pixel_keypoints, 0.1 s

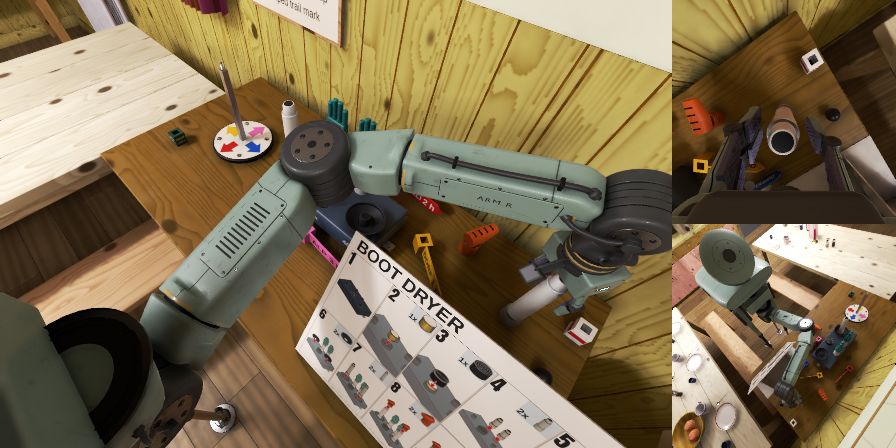R 368 111 531, 23 50 84, 20 81 -54, 57. Base. Camera 647, 2 -57 -82

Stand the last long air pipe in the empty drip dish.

R743553500706579483720613518 B500500500
